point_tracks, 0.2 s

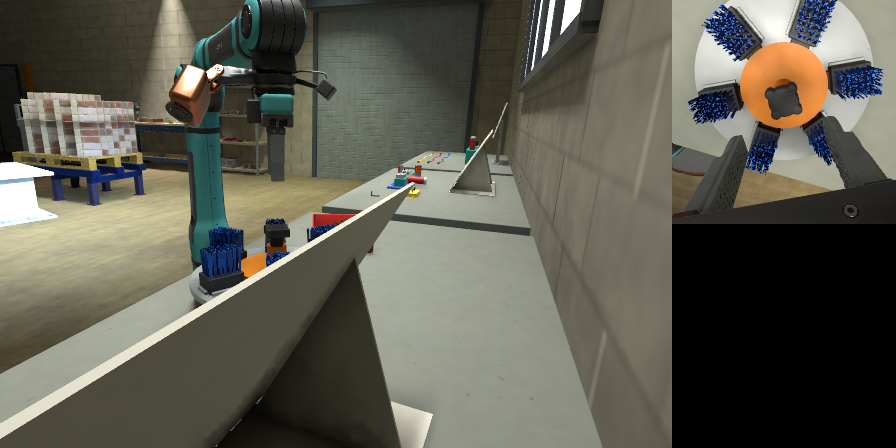R -101 -90 690, -2 96 26, 22 26 -94, 64. Camera 331, 2 -96 -26
0: (273.8, 94.9, 0.659)
1: (272.9, 166.3, 0.730)
2: (277.1, 173.4, 0.651)

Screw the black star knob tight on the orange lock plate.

0: (273.6, 84.9, 0.655)
1: (272.6, 157.5, 0.727)
2: (276.9, 163.7, 0.648)
